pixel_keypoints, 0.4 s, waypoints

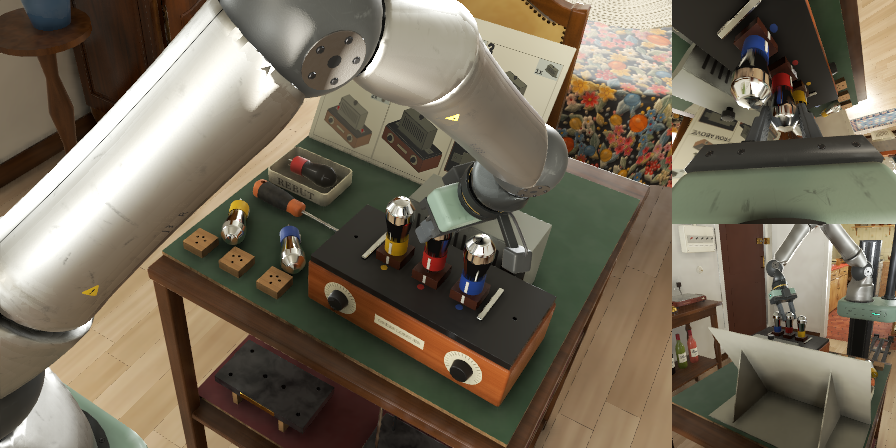R 137 6 911, -27 32 91, -90 26 -36, 39. Camera 794, 3 -74 -67

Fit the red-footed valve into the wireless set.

R642467508617506505585521509
